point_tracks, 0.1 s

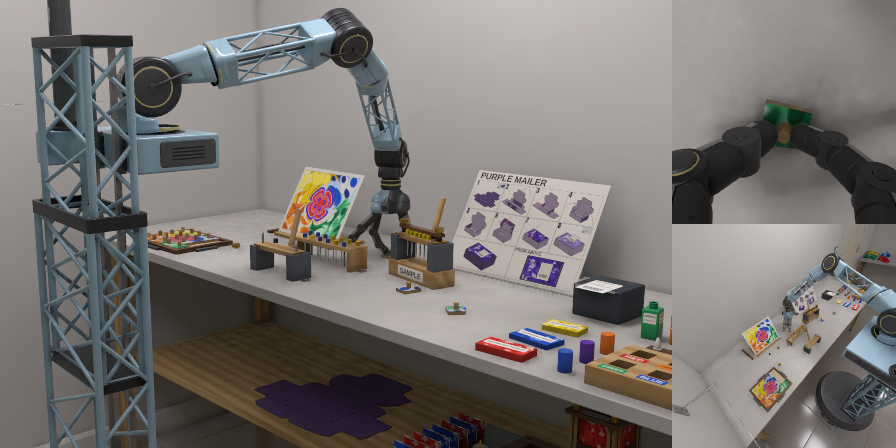R 161 68 2534, 0 98 19, -96 -5 29, 9, tips 0 -17 175, 30 124 158, 0 15 177, -30 123 158. Camera 583, 0 -98 -19
0: (389.6, 206.1, 2.510)
1: (394.0, 246.3, 2.529)
2: (384.5, 245.7, 2.538)
3: (0.000, -0.017, 0.175)
4: (0.030, 0.124, 0.158)
5: (0.000, 0.015, 0.177)
6: (-0.030, 0.123, 0.158)

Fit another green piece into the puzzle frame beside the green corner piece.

0: (388.0, 198.5, 2.507)
1: (390.9, 238.8, 2.527)
2: (384.4, 238.4, 2.533)
3: (0.000, -0.011, 0.173)
4: (0.030, 0.116, 0.164)
5: (0.000, 0.005, 0.174)
6: (-0.030, 0.116, 0.164)
